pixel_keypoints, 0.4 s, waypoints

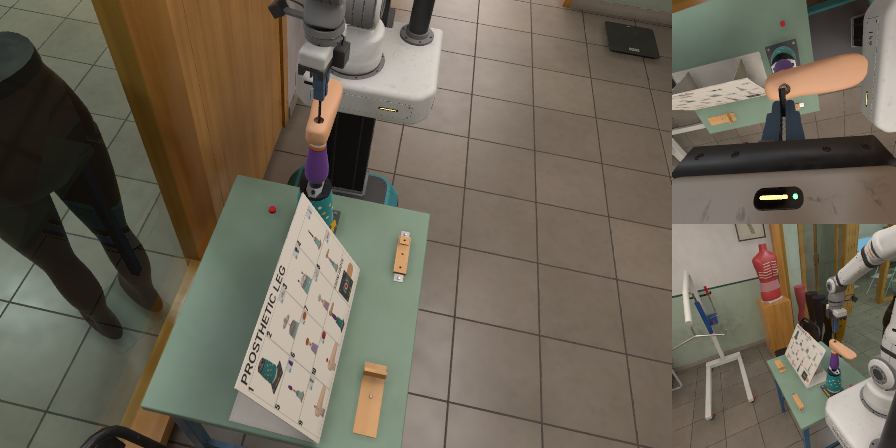R -29 -250 948, -7 56 83, 35 -76 54, 4. Base. Camera 1105, 6 -56 -82

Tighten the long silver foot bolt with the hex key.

R487219499486305502481297497
